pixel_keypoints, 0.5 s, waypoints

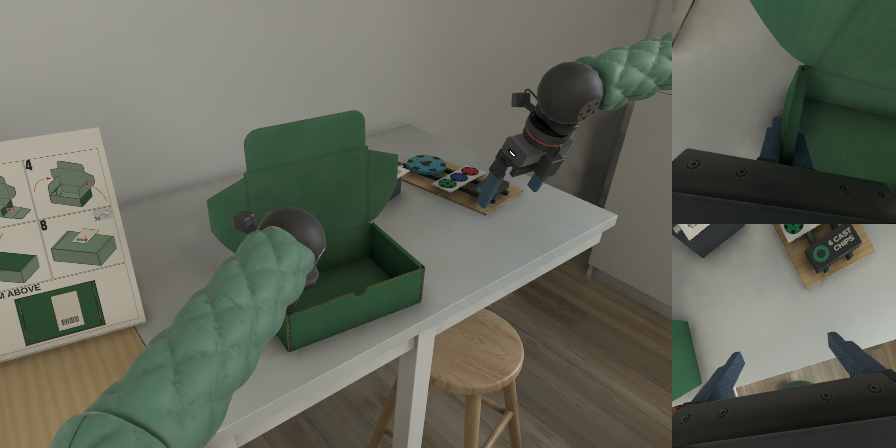R 302 -56 947, -17 64 75, 87 -26 42, 110. L -111 123 847, -26 48 84, 87 -25 42, 10. Base. Camera 567, 0 -85 -52

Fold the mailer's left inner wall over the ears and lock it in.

R682333636637425618686404611 L444591516437626515422634517
